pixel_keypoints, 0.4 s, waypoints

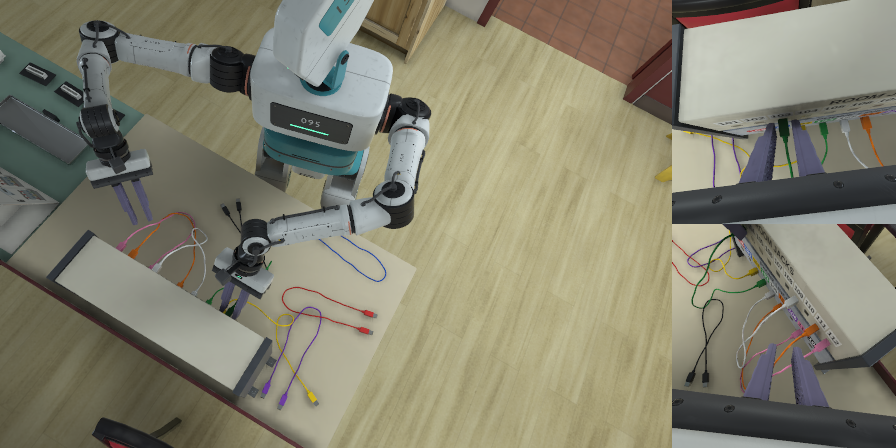R -479 -18 1101, 6 76 64, -93 27 -24, 24. L -259 210 1097, -35 71 61, -86 -50 8, 24. Base. Camera 2099, 13 -37 -92

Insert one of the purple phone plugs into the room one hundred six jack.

R288427500 L420565479400601484415617483 B500500500
